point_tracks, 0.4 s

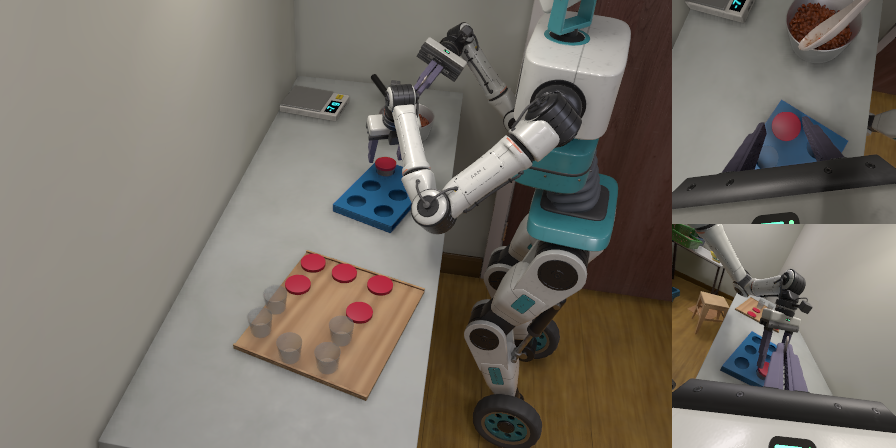R 219 -358 1821, -53 69 -49, -82 -57 7, 3. L 133 -184 1837, -8 44 90, 99 -10 13, 68. Base. Camera 1091, 1 -78 -63
0: (437.4, 62.9, 1.879)
1: (420.5, 91.4, 1.820)
2: (413.3, 86.5, 1.822)
10: (391.1, 129.7, 1.730)
11: (400.2, 153.3, 1.843)
12: (368.5, 156.2, 1.832)
base: (0.000, 0.000, 0.000)

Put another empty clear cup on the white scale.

0: (437.4, 62.9, 1.879)
1: (420.0, 91.0, 1.820)
2: (413.8, 86.8, 1.821)
10: (384.4, 135.2, 1.669)
11: (388.2, 157.4, 1.788)
12: (357.7, 164.3, 1.761)
